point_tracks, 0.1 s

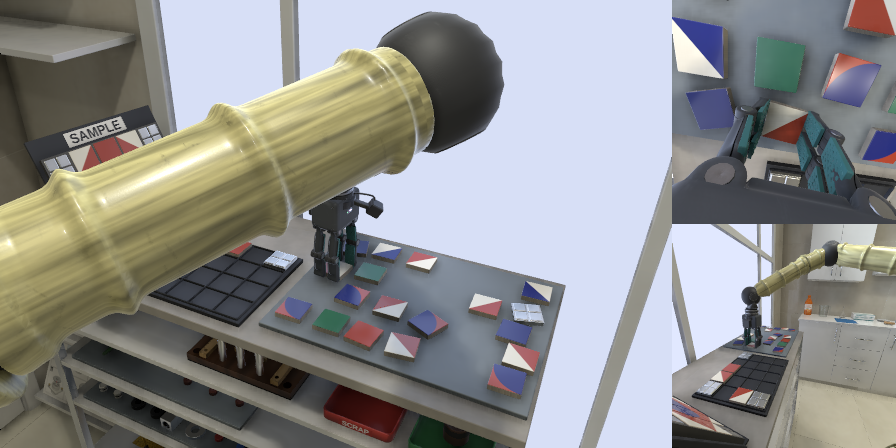R -1 72 1083, 0 87 49, -53 42 -74, 48. Camera 630, 1 -87 -50
0: (334.8, 204.5, 1.024)
1: (344.0, 253.0, 1.108)
2: (324.7, 269.8, 1.058)

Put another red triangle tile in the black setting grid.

0: (334.3, 201.4, 1.020)
1: (343.0, 251.0, 1.102)
2: (325.3, 266.3, 1.057)
